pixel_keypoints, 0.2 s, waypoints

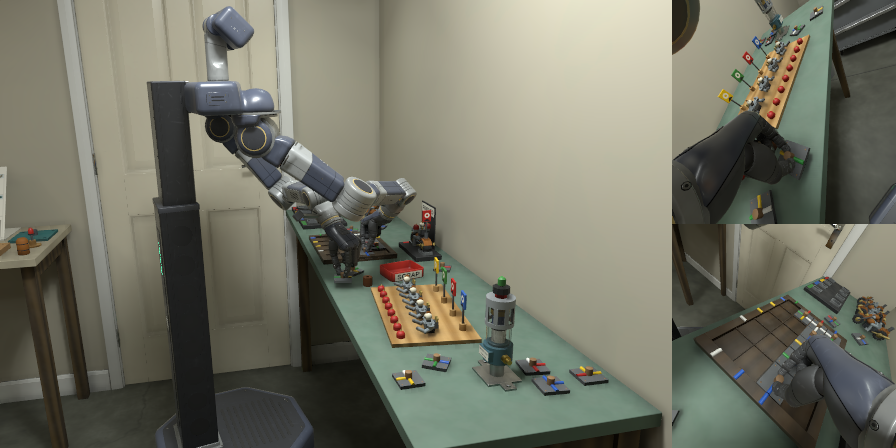R 99 76 1806, -19 97 15, -49 -22 84, 3, tips 16 33 125, 16 57 126, 6 44 64, -10 42 58, -22 41 52. L 21 137 1550, 2 97 25, -73 -15 66, 3, tips 15 -33 124, 16 -57 126, 6 -44 71, -10 -40 63, -21 -40 57. Base. Camera 566, -2 -97 -25

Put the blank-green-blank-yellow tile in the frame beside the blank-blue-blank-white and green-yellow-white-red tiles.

R536480500529534503528532498t500509498i501493498m500500500r500500500l500500500 L505503498504563496508564500t500491498i501509497m500500498r500500498l500500498 B500500500
